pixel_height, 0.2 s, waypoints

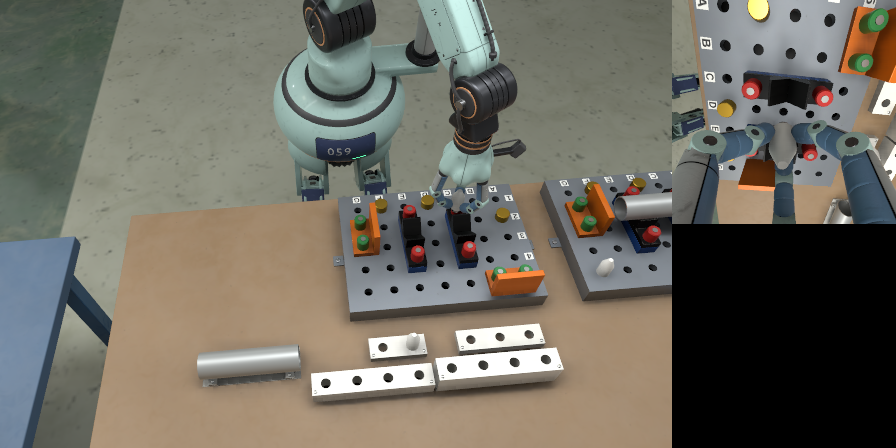R 203 790 623, 0 100 -2, -32 -2 -95, 18, tips 0 -18 145, 14 8 145, -14 8 145. Base. Camera 961, -2 81 59, 100 3 0

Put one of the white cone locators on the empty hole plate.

R467184164501503500485t500516492i481489488m518489489 B500500500
